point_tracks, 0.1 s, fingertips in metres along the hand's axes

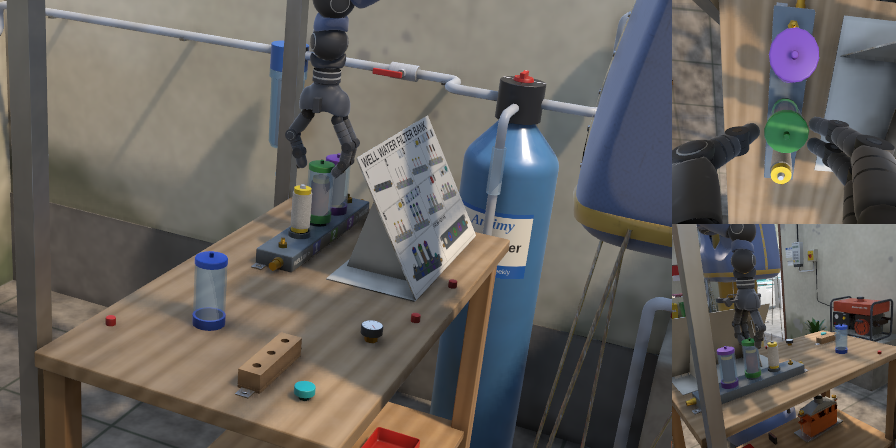R -34 -133 2134, -8 93 35, 92 20 -33, 64, tips 0 -44 176, 15 42 178, -15 43 178. Base. Camera 798, 8 -93 -35
0: (323.4, 108.1, 2.091)
1: (301.8, 158.5, 2.147)
2: (337.3, 165.4, 2.120)
3 thumb: (0.000, -0.044, 0.176)
4 index: (0.015, 0.042, 0.178)
5 middle: (-0.015, 0.043, 0.178)
base: (0.000, 0.000, 0.000)

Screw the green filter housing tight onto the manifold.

0: (323.5, 107.9, 2.091)
1: (300.2, 160.6, 2.129)
2: (338.8, 162.8, 2.137)
4 index: (0.015, 0.043, 0.178)
